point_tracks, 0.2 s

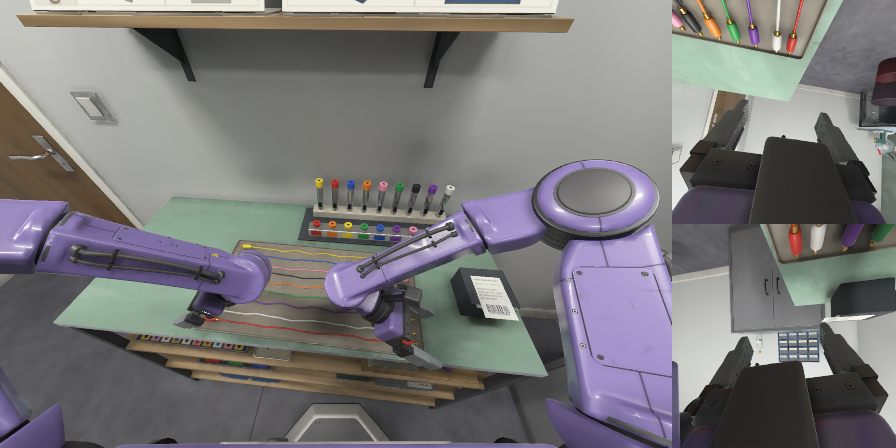R 189 229 457, 81 55 22, 21 -61 77, 94. L -316 170 504, -76 38 53, -12 71 -69, 94. Base. Head 0 46. Camera 616, 0 -70 -72
0: (382.7, 307.8, 0.431)
1: (430.9, 365.7, 0.414)
2: (424.7, 309.7, 0.501)
10: (220.7, 286.1, 0.441)
11: (179.4, 324.4, 0.465)
12: (207.8, 276.2, 0.544)
base: (0.000, 0.000, 0.000)
head: (-0.001, 0.801)

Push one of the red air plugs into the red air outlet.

0: (375.6, 304.8, 0.419)
1: (420.1, 358.6, 0.422)
2: (413.5, 301.7, 0.503)
10: (220.7, 286.1, 0.441)
11: (179.3, 324.4, 0.465)
12: (207.7, 276.2, 0.543)
